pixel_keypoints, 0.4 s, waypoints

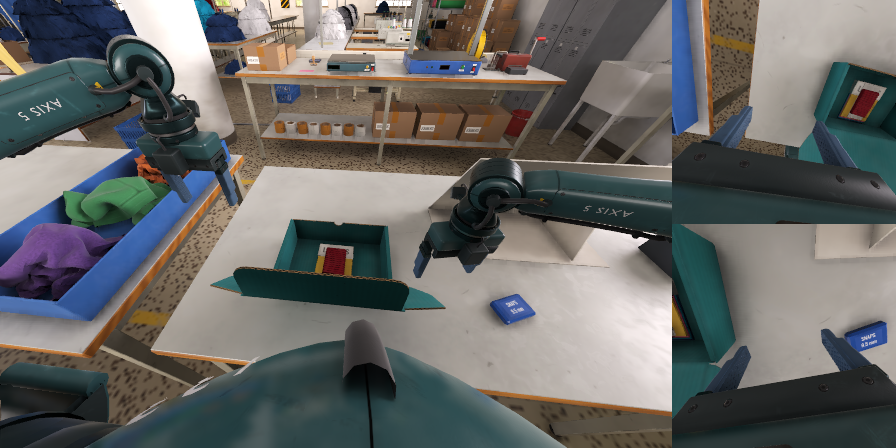R 223 92 464, 0 70 71, 99 -8 8, 99. L -247 -53 434, 0 70 71, 99 7 -8, 85. Base. Head 6 45. Camera 1288, 0 -71 -71

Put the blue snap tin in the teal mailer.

R735546436664611433714590460 L341367500 B500500500
